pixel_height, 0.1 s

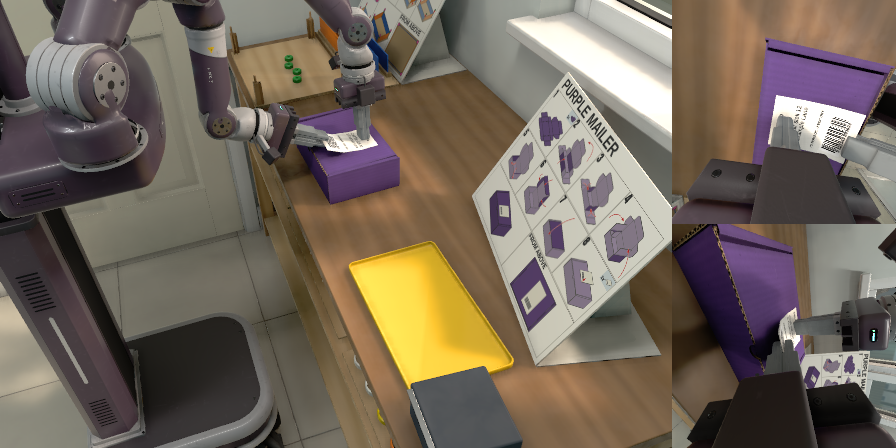R -80 697 1093, 84 45 31, 42 -89 16, 4. L 10 706 1122, 3 99 -11, -94 0 -34, 0. Base. Camera 793, -4 65 76, 100 7 0

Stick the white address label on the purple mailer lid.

R317137097500500501507 L362132084500500500501 B500500500
